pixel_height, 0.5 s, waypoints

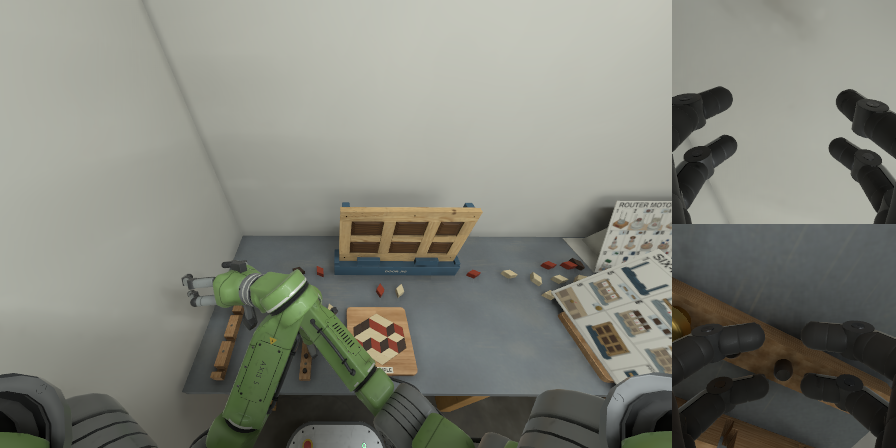R -76 798 268, 0 100 1, 50 1 -87, 20, tips 18 -18 131, 18 18 130, -18 18 130, -18 -18 130. L -285 461 284, -83 40 39, -55 -45 -70, 66, tips 19 41 146, 18 -41 147, -18 -41 146, -18 41 146. Base. Head 0 45. Camera 831, 0 71 71, 100 0 0

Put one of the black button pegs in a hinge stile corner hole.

R312340018501500500499t500500500i500500500m500499500r500500500 L210278370499501501499t499501500i500500500m500500500r500500500 B500499500
